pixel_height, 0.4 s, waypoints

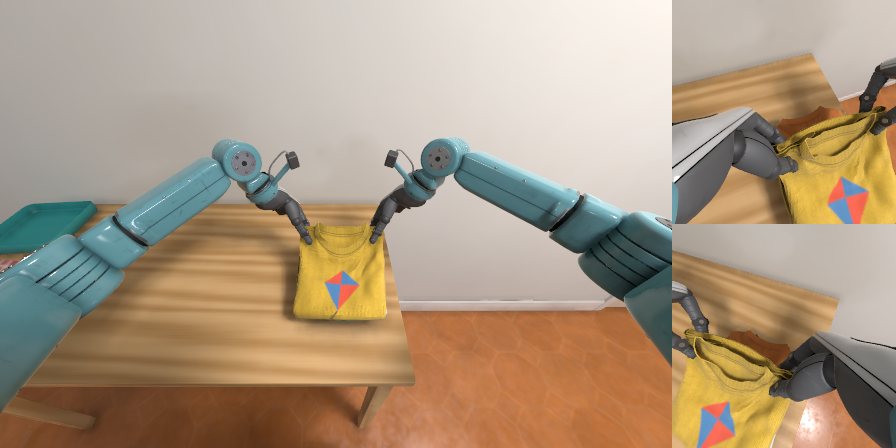R 86 395 382, -48 70 -52, -3 58 81, 2, tips 15 36 126, 21 53 126, 6 54 126. L -63 395 377, 52 70 -49, 3 -58 -81, 2, tips 15 -37 125, 21 -53 126, 6 -54 126. Base. Head 0 43. Camera 530, 0 68 73, 100 0 0

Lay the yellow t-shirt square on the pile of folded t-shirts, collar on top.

R371239111492500499498t506545476i497473486m499484491 L308241110491500500498t506458477i498526485m499516491 B500500500
